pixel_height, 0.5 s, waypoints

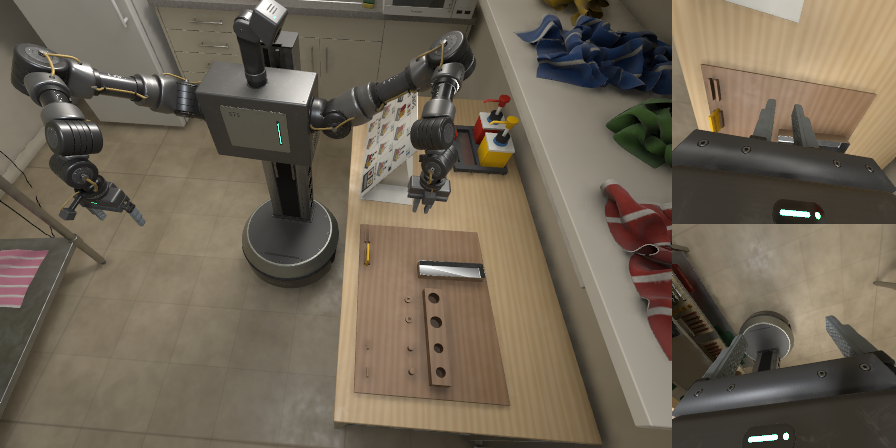R -602 794 528, 0 100 0, -99 0 16, 110. L 278 815 592, 0 100 1, 99 0 -13, 24. Base. Camera 949, 2 84 55, 100 -2 0

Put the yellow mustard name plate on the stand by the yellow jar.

R120217155500500500500 L371241106499494501500 B500500500
